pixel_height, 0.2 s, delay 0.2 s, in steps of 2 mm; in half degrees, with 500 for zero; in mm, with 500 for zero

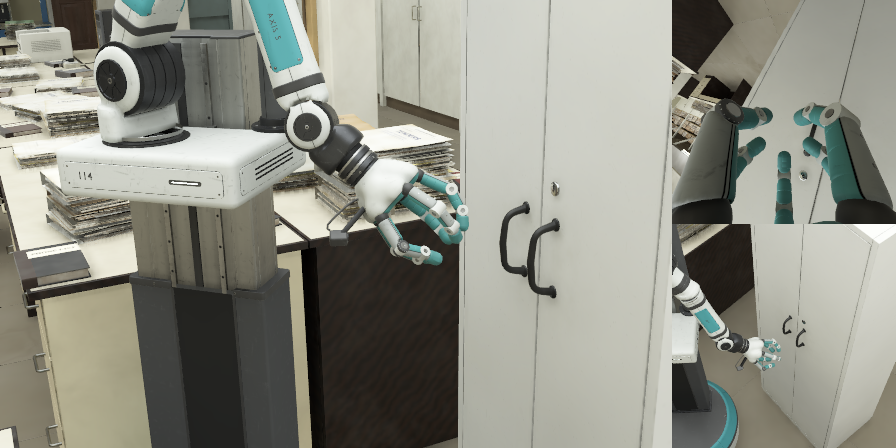R 139 416 1131, 73 65 -21, 52 -33 79, 51, tips 0 -35 146, 31 -10 146, 19 26 146, -19 26 146, -30 -10 146. Camera 1529, -1 32 95, 100 4 0

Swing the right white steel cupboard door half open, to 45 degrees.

R459247549485472484505t500499501i503498501m502504501r497503501l496499501
